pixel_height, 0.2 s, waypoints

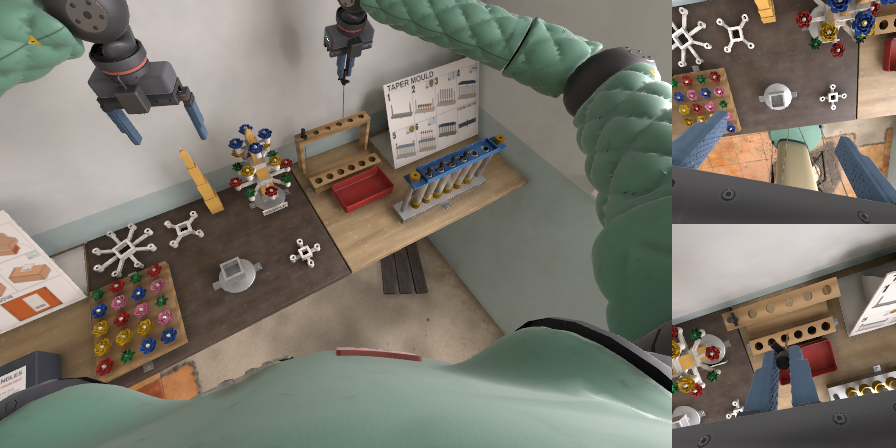R 24 451 759, -8 98 19, 92 0 40, 12. L -308 369 419, 0 100 0, 99 0 12, 110. Base. Camera 840, 0 85 52, 100 0 0

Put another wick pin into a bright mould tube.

R363071394499486500488 L168133471500500500500 B500500500
